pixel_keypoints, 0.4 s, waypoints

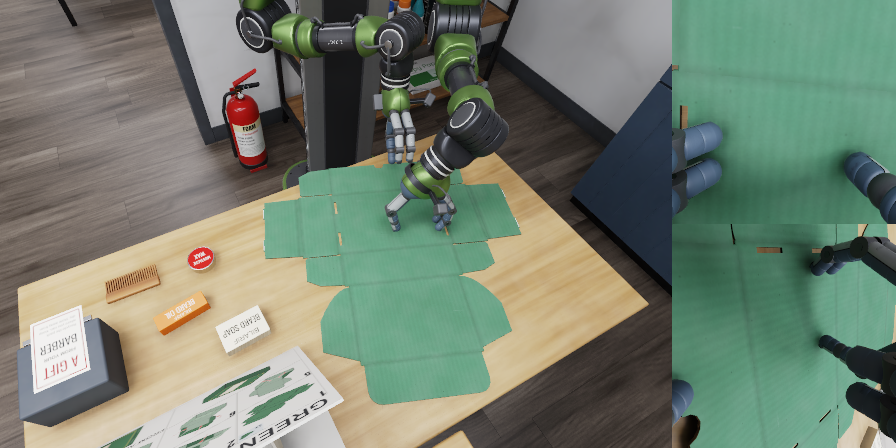R 135 -144 839, 9 99 12, 9 12 -99, 87, tips 0 -61 143, 12 43 145, -12 43 145. L 168 -1 804, 2 67 74, -99 10 -6, 70, tips 0 44 144, 12 -43 145, -12 -43 145. Base. Camera 1517, 1 -57 -82

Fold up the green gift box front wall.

R559310473559401450569395482t500531500i500500499m500500499 L586438527556504526599497526t500504501i500500500m500503502 B500500500
